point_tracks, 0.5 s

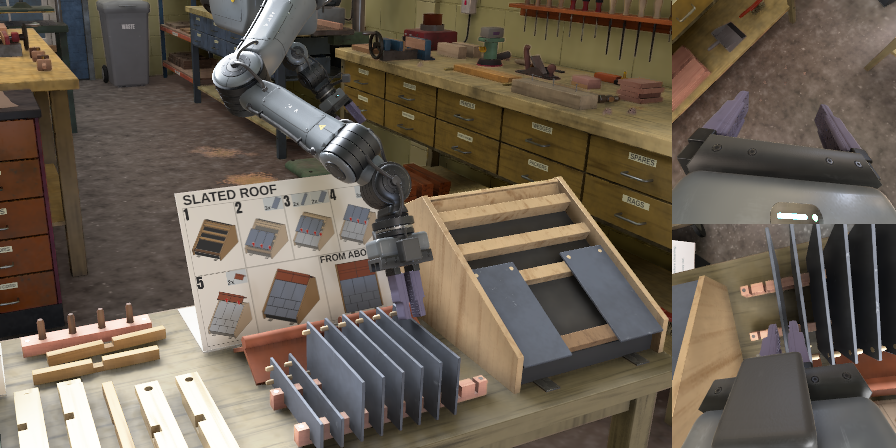R 122 141 1217, 19 98 -9, -90 14 -41, 16. L 57 -312 2388, 65 75 15, -44 53 -73, 94. Base. Camera 671, 1 -94 -35
0: (395.0, 237.4, 1.228)
1: (419.3, 307.6, 1.225)
2: (400.3, 311.8, 1.210)
10: (328.5, 96.2, 2.371)
11: (345.3, 133.1, 2.347)
12: (360.4, 117.6, 2.430)
base: (0.000, 0.000, 0.000)

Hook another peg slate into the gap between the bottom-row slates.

0: (394.9, 243.1, 1.232)
1: (415.0, 314.0, 1.225)
2: (404.4, 316.4, 1.217)
10: (328.5, 96.2, 2.370)
11: (345.2, 133.1, 2.347)
12: (360.4, 117.6, 2.430)
